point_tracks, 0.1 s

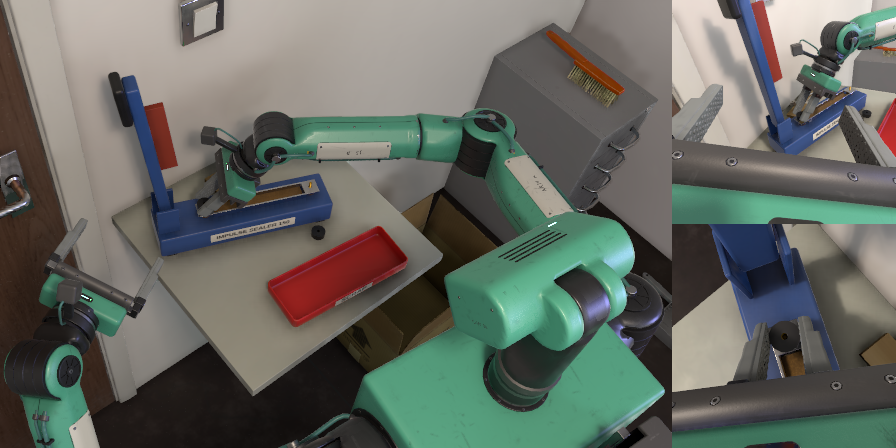R -246 -40 1392, -67 51 53, -18 -81 55, 27. L -315 35 1078, 26 -71 65, 86 47 17, 110. Base. Camera 1216, 12 -58 -80
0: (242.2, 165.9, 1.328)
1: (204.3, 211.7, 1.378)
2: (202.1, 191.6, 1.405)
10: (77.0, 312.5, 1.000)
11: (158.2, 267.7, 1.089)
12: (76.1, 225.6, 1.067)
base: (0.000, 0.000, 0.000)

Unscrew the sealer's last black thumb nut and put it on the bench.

0: (238.2, 156.1, 1.341)
1: (207.5, 209.2, 1.384)
2: (199.0, 194.7, 1.401)
10: (77.2, 312.5, 0.999)
11: (158.4, 267.7, 1.088)
12: (76.3, 225.5, 1.066)
